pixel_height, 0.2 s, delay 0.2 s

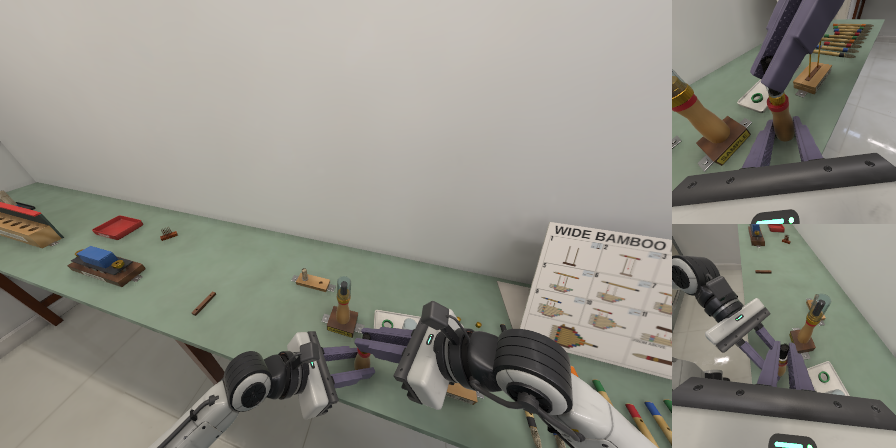R 59 445 216, -59 67 45, 60 -1 80, 15. L 61 549 217, 77 56 31, 38 0 -93, 34. Base. Camera 574, 0 60 80, 100 0 0

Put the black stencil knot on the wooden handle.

R365339128500500500519 L362362022500500500490 B500500500
